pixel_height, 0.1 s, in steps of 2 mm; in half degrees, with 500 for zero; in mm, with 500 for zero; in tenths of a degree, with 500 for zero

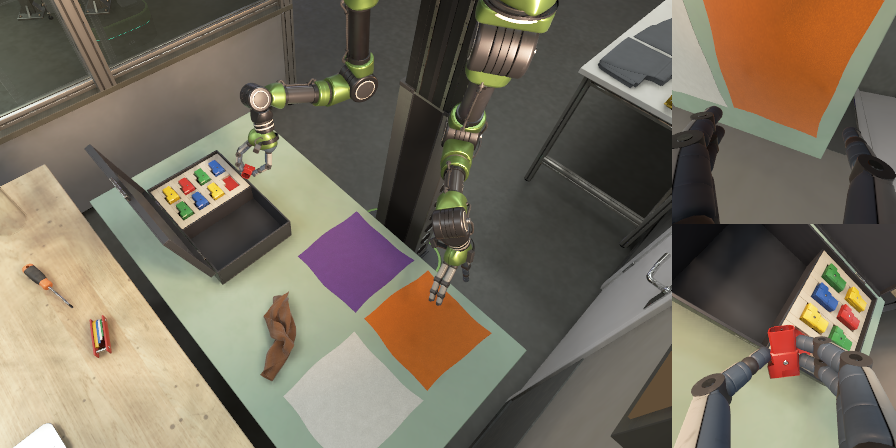R -244 1083 923, -46 83 -32, -89 -42 19, 26, tips 0 -23 145, 12 20 146, -12 22 147. L 351 1104 530, -1 88 -48, 74 33 59, 126, tips 0 75 145, 12 -74 147, -12 -74 147. Base. Camera 2084, 2 83 55, 100 -3 0

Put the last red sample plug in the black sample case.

R245168501497520485485t500509497i500493498m500491498 L451286490 B500500500
